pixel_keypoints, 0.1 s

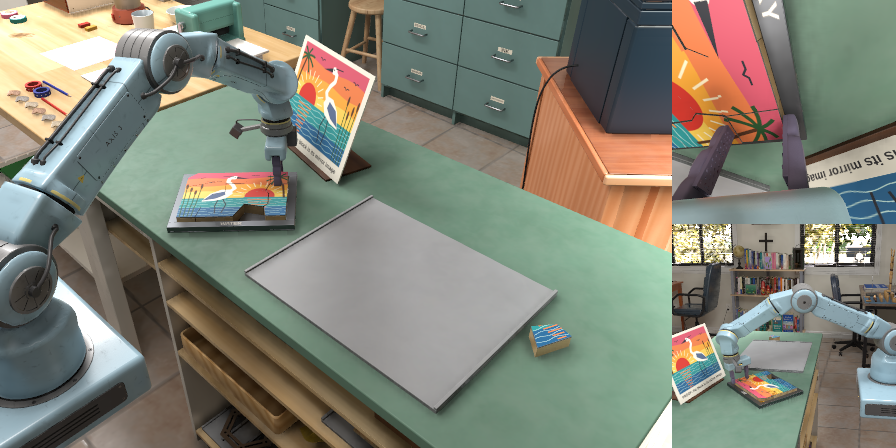R -127 -124 1391, 1 86 51, -2 -51 86, 52. Base. Camera 754, -1 -81 -59

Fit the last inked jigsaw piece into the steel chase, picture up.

R439339500442428496444403503 B500500500
